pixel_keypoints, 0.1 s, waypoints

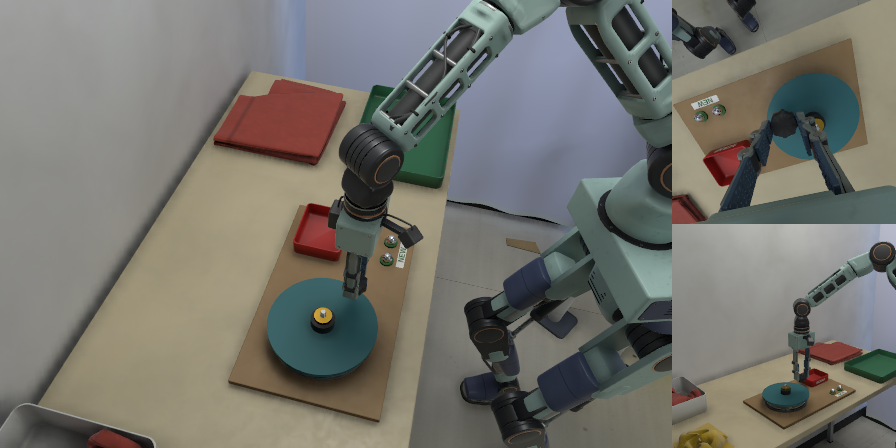R 34 93 928, -5 66 75, -31 71 -64, 40. Base. Camera 900, 5 -66 -75

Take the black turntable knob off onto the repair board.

R542499522541552514528579525 B501500500
